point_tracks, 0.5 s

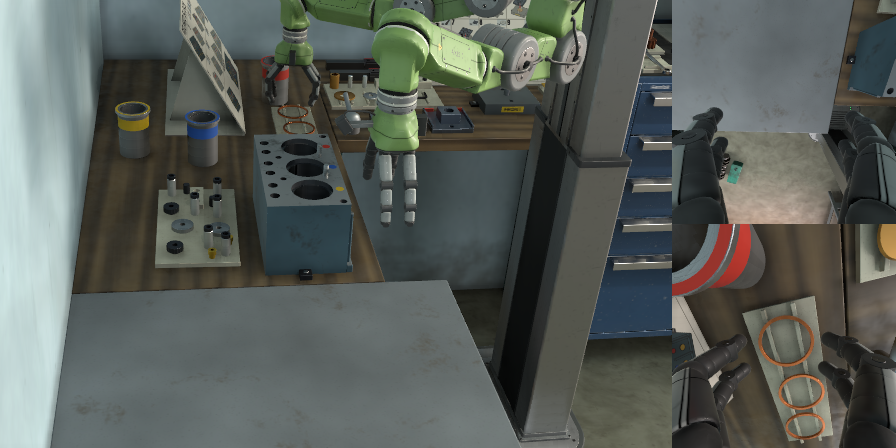R -109 -318 2402, -6 86 51, 100 8 -2, 80, tips 18 -48 147, 18 48 147, -18 48 147, -18 -48 147. L 81 -47 1514, -6 86 51, -15 -51 84, 126, tips 18 74 147, 18 -74 147, -18 -74 147, -18 74 147. Base. Camera 1017, 6 -86 -51
0: (293.2, 50.0, 2.341)
1: (271.5, 94.1, 2.403)
2: (311.2, 97.2, 2.401)
3: (0.018, -0.048, 0.147)
4: (0.018, 0.048, 0.147)
5: (-0.018, 0.048, 0.147)
6: (-0.018, -0.048, 0.147)
10: (393.5, 123.5, 1.452)
11: (377.8, 171.4, 1.575)
12: (396.4, 216.6, 1.452)
13: (0.018, 0.074, 0.147)
14: (0.018, -0.074, 0.147)
15: (-0.018, -0.074, 0.147)
16: (-0.018, 0.074, 0.147)
base: (0.000, 0.000, 0.000)

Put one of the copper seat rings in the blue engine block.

0: (293.9, 59.0, 2.352)
1: (272.2, 102.7, 2.414)
2: (311.9, 105.8, 2.413)
10: (393.4, 123.5, 1.452)
11: (377.7, 171.3, 1.575)
12: (396.3, 216.6, 1.452)
